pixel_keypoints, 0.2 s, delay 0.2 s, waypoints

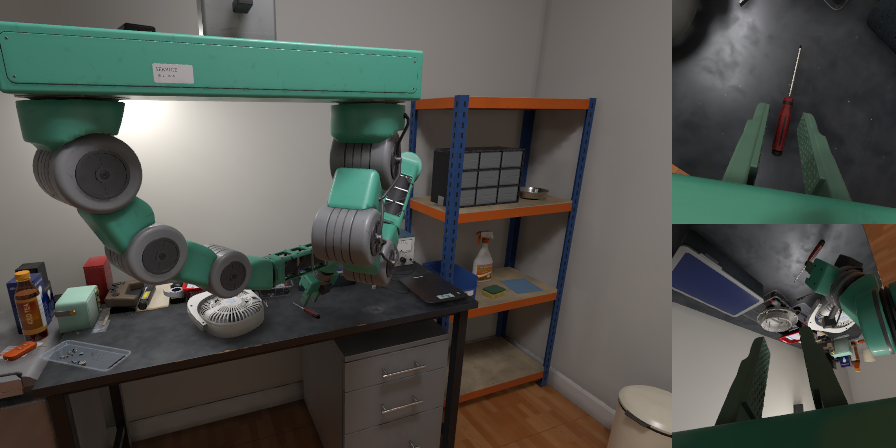R 62 10 1206, -58 70 41, -17 39 -91, 32. L -91 253 1242, -35 74 58, 72 -18 67, 30. Base. Camera 623, 0 -96 -27

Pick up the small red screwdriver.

R542462500 L481588516475618515463627516 B500500500
